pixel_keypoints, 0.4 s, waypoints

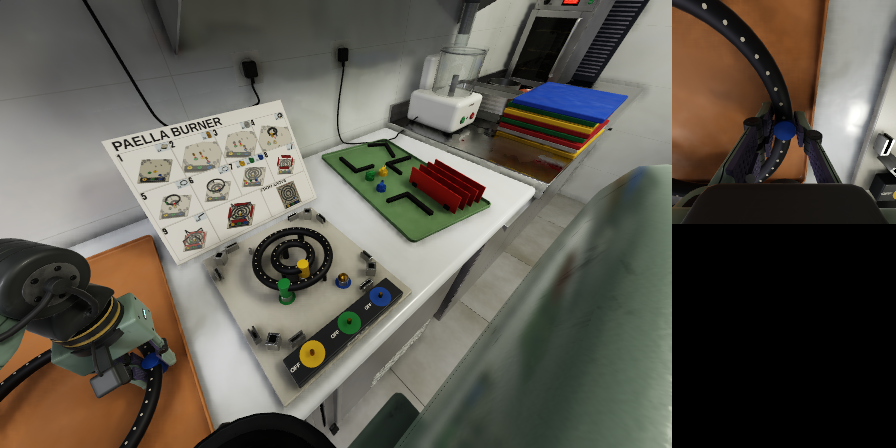R -299 230 409, 1 73 69, 79 -42 44, 25. Base. Head -40 43. Camera 488, 0 -73 -68

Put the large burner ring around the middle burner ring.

R282596403321667436336656407 B500500500
